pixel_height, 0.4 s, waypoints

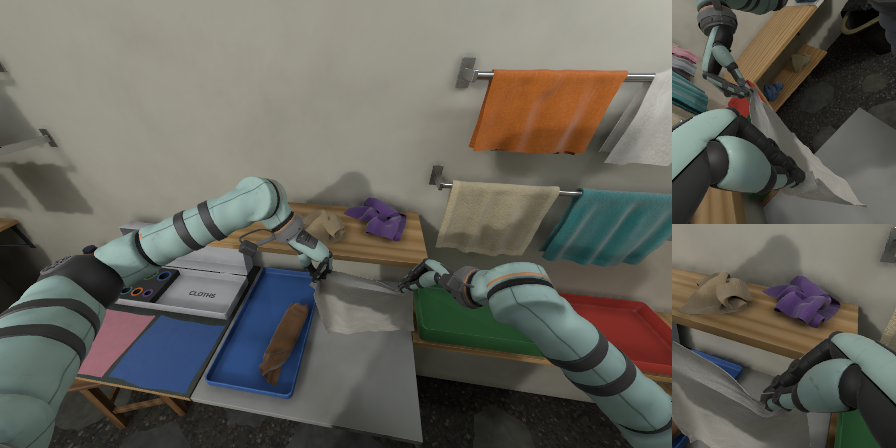R 140 397 321, -63 77 10, 15 0 99, 0, tips 12 38 105, 18 42 105, 3 40 105. L -43 398 349, 0 100 0, -98 0 19, 0, tips 9 -40 104, 17 -36 103, 5 -45 108. Base. Head 9 36. Camera 770, 0 59 81, 100 0 0

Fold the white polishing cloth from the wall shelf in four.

R404287372t505532484i497480489m501490494 L315277371500500500500t505488496i500506497m500512494 B500500500 E500500
